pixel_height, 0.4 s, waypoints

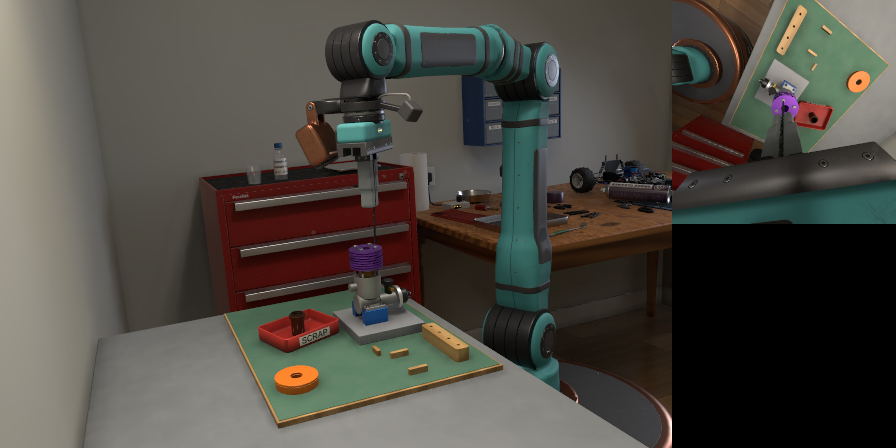R 42 147 884, 0 100 0, -43 0 -90, 2. Camera 372, -2 20 98, 100 8 0

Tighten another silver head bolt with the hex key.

R367196229500458500498
